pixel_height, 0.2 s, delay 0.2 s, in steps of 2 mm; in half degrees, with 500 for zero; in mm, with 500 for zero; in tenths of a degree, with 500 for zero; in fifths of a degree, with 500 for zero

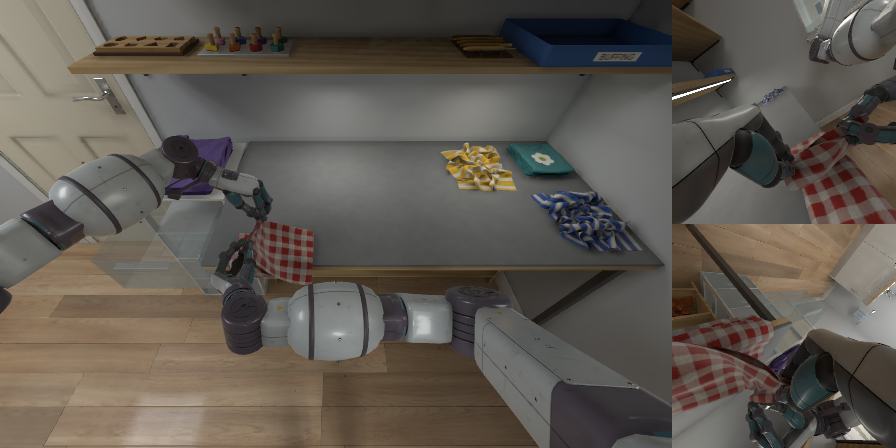R -242 571 415, 9 1 100, -89 46 7, 0, tips 21 46 153, 30 64 155, 5 56 152. L -223 572 541, 28 96 -2, -96 28 -1, 0, tips 24 -45 154, 32 -64 155, 11 -61 155. Base. Head 0 49. Camera 1494, 0 75 66, 100 0 0

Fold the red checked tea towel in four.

R236257440500500486501t506539481i498471486m502493495 L254221441500499495500t503460481i496527486m497514492 B500500500 E499500
